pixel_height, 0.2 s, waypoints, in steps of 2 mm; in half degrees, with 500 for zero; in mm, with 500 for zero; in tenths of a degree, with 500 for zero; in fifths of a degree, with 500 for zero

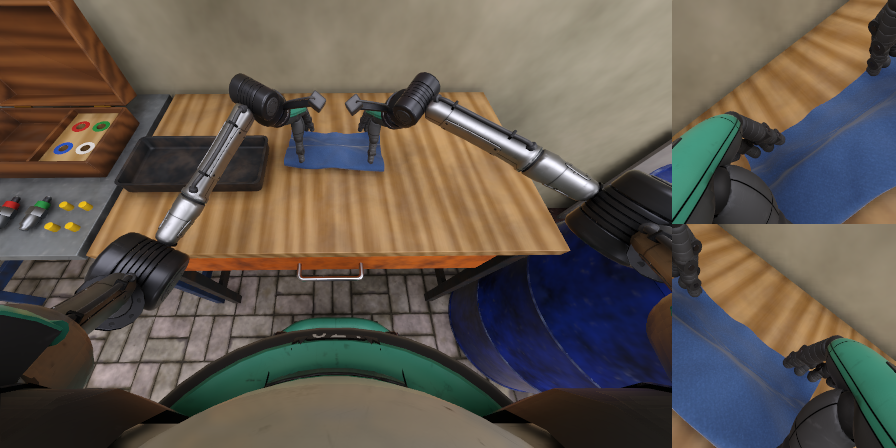R 82 418 476, -13 99 4, -13 -6 99, 96, tips 15 -9 124, 21 103 125, 4 104 125, -13 104 121, -27 100 104. L -81 416 477, 14 99 3, -14 5 -99, 96, tips 15 10 124, 21 -102 125, 4 -103 126, -13 -103 121, -28 -102 103. Base. Head 0 54. Camera 1284, 0 88 48, 100 0 0

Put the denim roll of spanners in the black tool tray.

R365145429500500501499t500500501i500500500m500500500r500500500l499503499 L305144430500501499500t500500501i500499500m500500500r500500500l500500500 B500500500
